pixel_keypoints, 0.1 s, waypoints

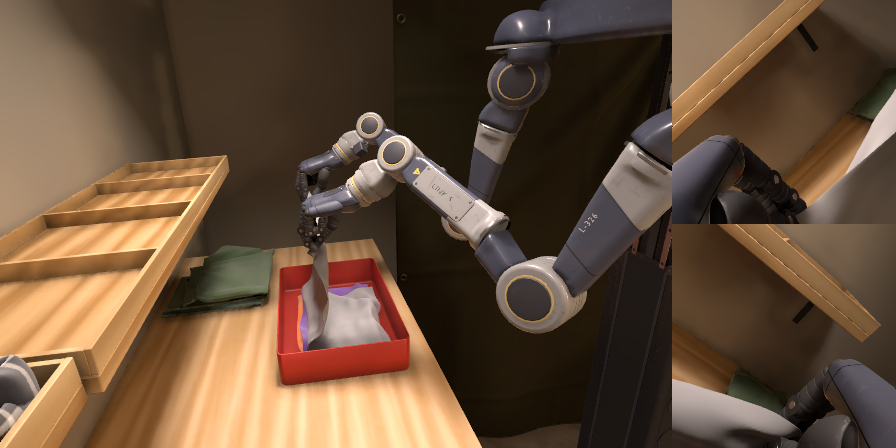R -71 -57 1034, -23 91 33, -97 -20 -11, 0, tips 15 43 124, 24 48 125, 6 47 125, -10 43 56, -22 41 51. L -41 40 806, -23 90 38, 96 26 -5, 0, tips 15 -45 124, 25 -51 126, 6 -45 123, -11 -43 56, -22 -42 51. Base. Camera 596, -6 -93 -35

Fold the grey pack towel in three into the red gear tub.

R503421521497490520489487520t506541474i492478488m497480486r500500500l500500500 L521476528511559526501556526t507460474i491524488m498516489
